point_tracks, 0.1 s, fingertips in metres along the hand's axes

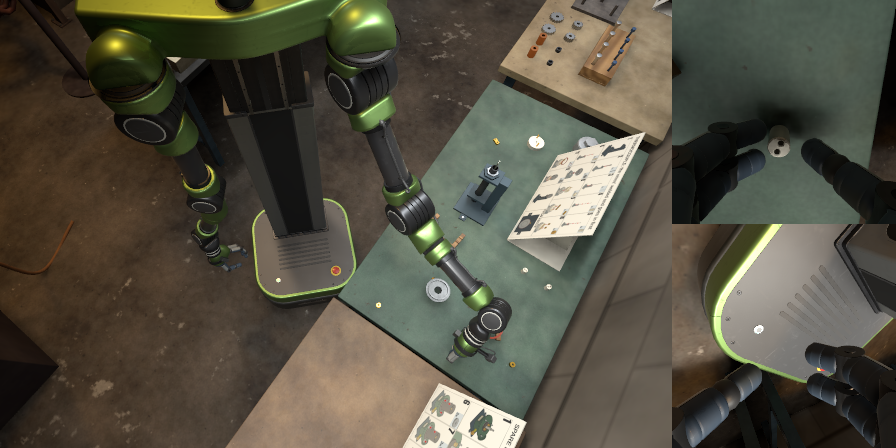R -394 147 1664, 54 21 82, 43 -90 -5, 29, tips 0 -24 145, 12 23 147, -12 23 146. L 366 374 1216, 2 40 91, -66 69 -29, 23, tips 0 21 146, 12 -20 147, -12 -20 147. Base. Camera 2042, -2 -40 -92
0: (217.5, 254.2, 1.567)
1: (237.5, 263.9, 1.666)
2: (242.5, 253.2, 1.663)
3 thumb: (0.000, -0.024, 0.145)
4 index: (0.012, 0.023, 0.147)
5 middle: (-0.012, 0.023, 0.146)
10: (466.9, 340.9, 1.106)
11: (451.5, 351.9, 1.209)
12: (459.7, 340.7, 1.222)
13 thumb: (0.000, 0.021, 0.146)
14 index: (0.012, -0.020, 0.147)
15 middle: (-0.012, -0.020, 0.147)
base: (0.000, 0.000, 0.000)

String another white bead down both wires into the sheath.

0: (217.6, 254.2, 1.567)
1: (237.5, 263.8, 1.666)
2: (242.5, 253.3, 1.663)
4 index: (0.012, 0.023, 0.146)
10: (465.9, 341.3, 1.115)
11: (450.9, 352.2, 1.219)
12: (459.0, 341.0, 1.231)
13 thumb: (0.000, 0.020, 0.146)
14 index: (0.012, -0.021, 0.147)
15 middle: (-0.012, -0.019, 0.147)
